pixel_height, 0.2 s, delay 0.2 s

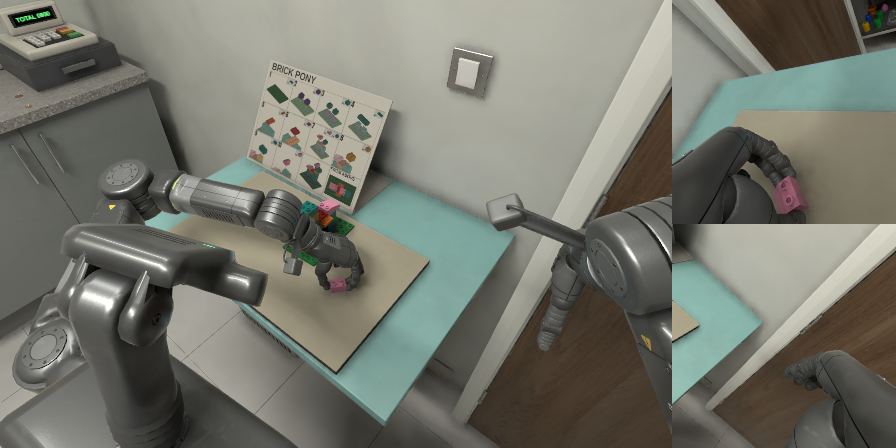R 258 386 267, 0 100 0, 53 0 85, 96, tips 15 -12 123, 21 106 124, 4 106 125, -13 107 122, -28 104 102. L -3 650 497, 0 100 0, -99 0 -12, 29, tips 15 -23 125, 24 -67 126, 6 -67 126, -10 -41 65, -21 -39 60. Base. Camera 681, -1 69 72, 100 1 0

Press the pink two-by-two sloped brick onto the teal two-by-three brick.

R555300295500500500500 L337272062500501500482t503470490i498512496m500514494r500500497l501499498 B500500500
